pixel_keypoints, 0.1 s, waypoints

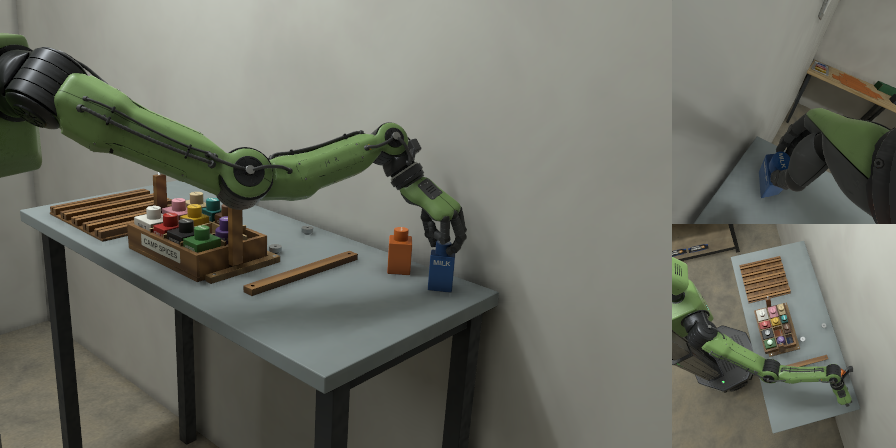R 207 37 1375, 13 87 48, 75 23 -62, 25, tips 15 24 125, 23 65 126, 7 65 125, -10 40 66. Base. Camera 557, 4 -95 -32

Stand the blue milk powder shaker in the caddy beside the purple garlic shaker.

R602445500599525496612531504t500511498i500495499m499495498r500500497 B500500501
